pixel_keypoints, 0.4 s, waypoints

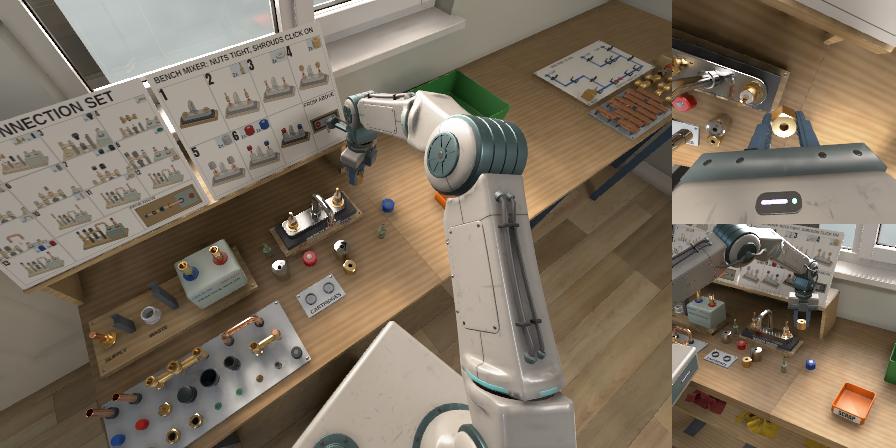R 58 -137 871, -1 52 85, 53 -72 45, 33. Base. Head 41 58. Camera 797, 0 -53 -85

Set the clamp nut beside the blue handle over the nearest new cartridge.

R503378440500437447504420446 B500500500 E500500
